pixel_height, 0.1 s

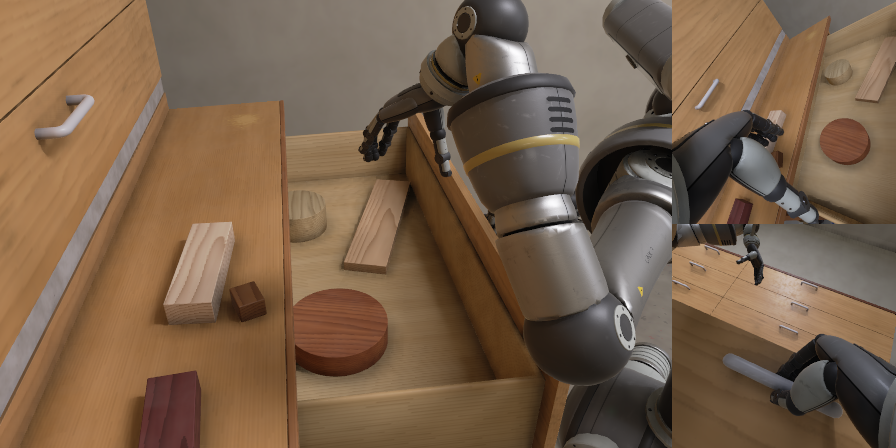R 295 636 958, -71 50 -49, -54 -84 -6, 5, tips 11 29 104, 17 50 107, 4 45 105, -10 41 103, -23 47 92. L 80 316 656, 0 100 0, 77 0 -64, 81, tips 13 10 103, 18 -89 104, 3 -90 105, -11 -90 102, -24 -88 86. Camera 796, -3 53 85, 100 5 0

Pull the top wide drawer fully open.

R499233161500500500495t501501499i500499499m500499498r500500499l500502500 L411158481
